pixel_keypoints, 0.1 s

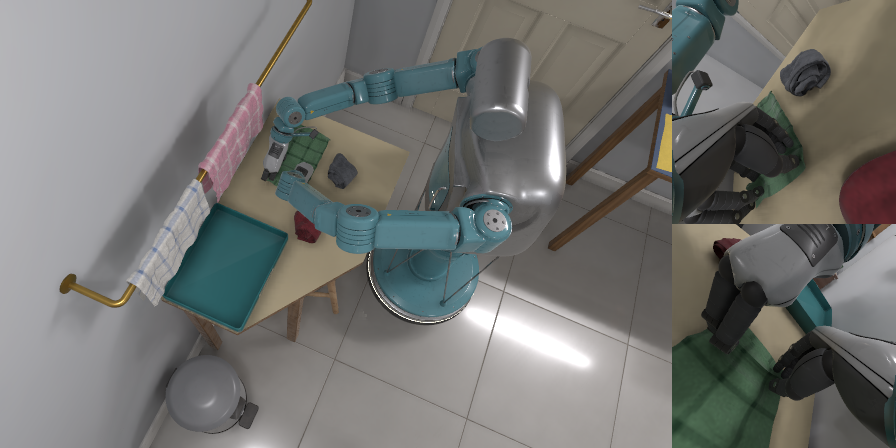R -198 -157 1577, -22 34 91, -38 84 -40, 11, tips 15 32 125, 21 58 126, 4 58 126. L -113 -120 1570, -23 31 92, -38 84 -38, 13, tips 15 -32 124, 21 -61 125, 4 -61 125. Base. Camera 2213, 10 -40 -91

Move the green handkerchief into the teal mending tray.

R440396501438418500435426502t500505499i500492499m500494499 L471415501461444502465434500t500496500i500504500m500504500
